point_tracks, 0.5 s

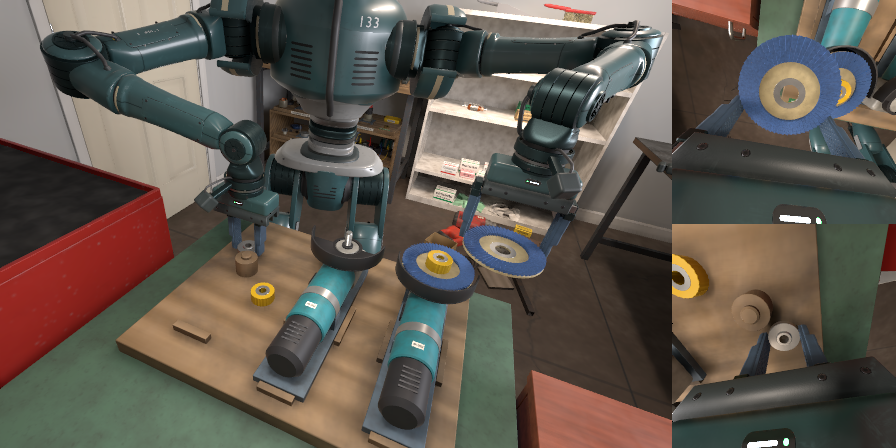R -172 41 685, -10 83 54, -93 -27 25, 41. L 256 22 537, -10 83 55, -92 -28 26, 104. Base. Camera 1292, 10 -83 -54
0: (244.6, 189.5, 0.620)
1: (260.7, 248.3, 0.677)
2: (233.9, 239.4, 0.693)
10: (534.7, 165.5, 0.471)
11: (461.2, 226.1, 0.553)
12: (546.2, 249.8, 0.520)
base: (0.000, 0.000, 0.000)

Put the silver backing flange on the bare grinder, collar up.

0: (250.1, 136.3, 0.563)
1: (264.8, 204.8, 0.621)
2: (239.9, 197.4, 0.634)
10: (534.7, 165.2, 0.471)
11: (464.3, 226.7, 0.551)
12: (542.8, 248.6, 0.522)
